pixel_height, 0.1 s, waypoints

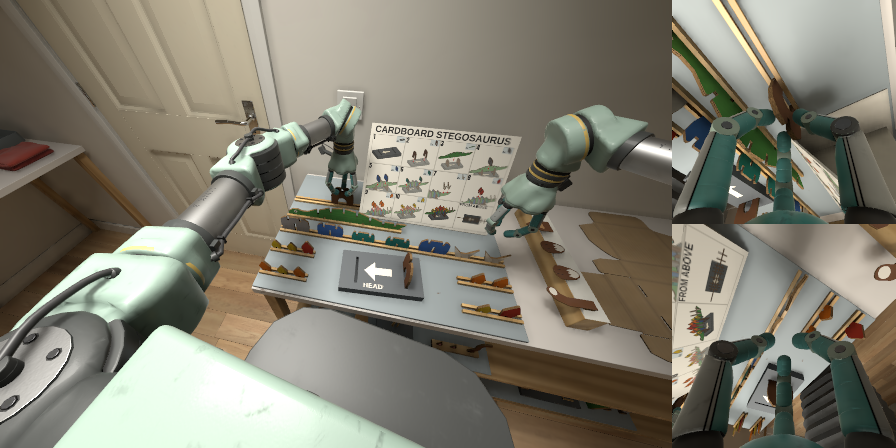R 404 421 359, 0 100 0, -21 0 -98, 24, tips 0 -20 147, 17 10 146, -17 10 146. L 21 495 594, 0 100 -1, 21 1 98, 24, tips 0 20 146, 17 -10 146, -17 -10 146. Base. Camera 584, 0 75 66, 100 0 0

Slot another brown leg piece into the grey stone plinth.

R499227164500500500501t500500500i500500500m500500500 L342192076501500500499t500500500i499500500m500500500 B500500500
